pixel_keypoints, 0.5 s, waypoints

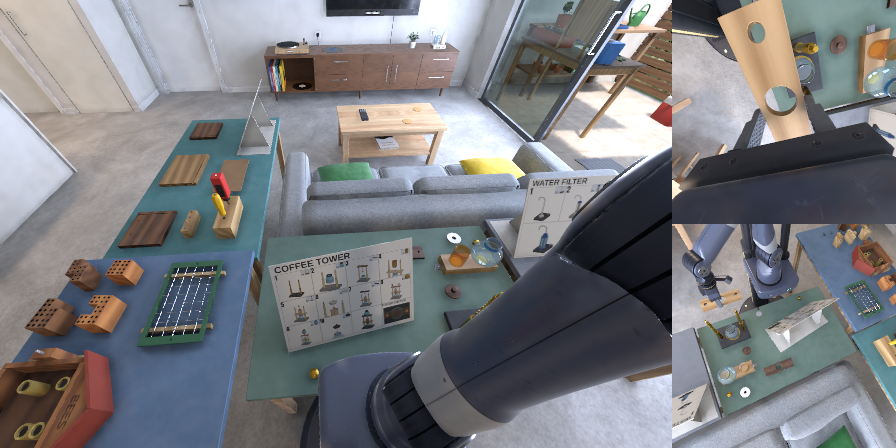R 458 180 531, 0 66 75, -8 -75 66, 58. Base. Camera 845, 0 -66 -75

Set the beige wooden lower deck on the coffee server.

R777603493741666499720619488 B500500500
